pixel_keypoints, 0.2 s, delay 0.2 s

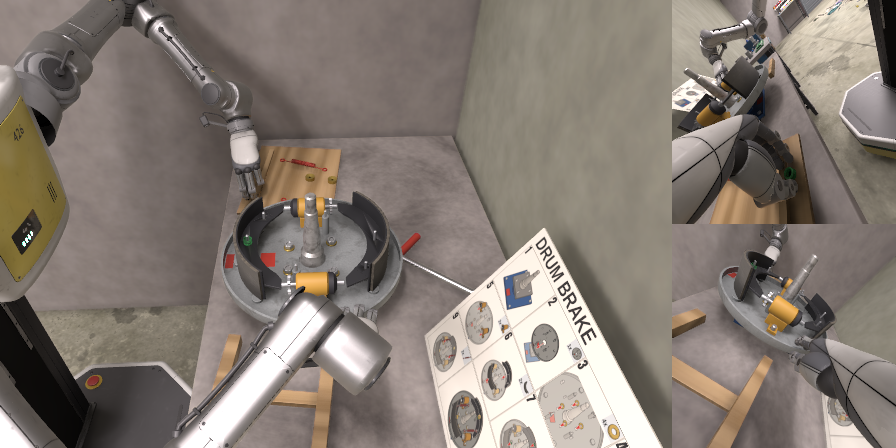R 18 242 831, 0 75 66, 11 -65 75, 39, tips 31 105 101, 29 155 105, 4 165 109, -19 156 105. L -222 -89 1291, 11 74 66, -22 -63 74, 22, tips 15 -31 134, 26 -70 136, 7 -69 134, -11 -44 71. Base. Camera 804, 0 -76 -65

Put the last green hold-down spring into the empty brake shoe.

R511649501508737502512695498t500500500i500500500m500497503r500500501 L403391502413444499414455506t501493500i499510499m500502502r500500500 B500500500
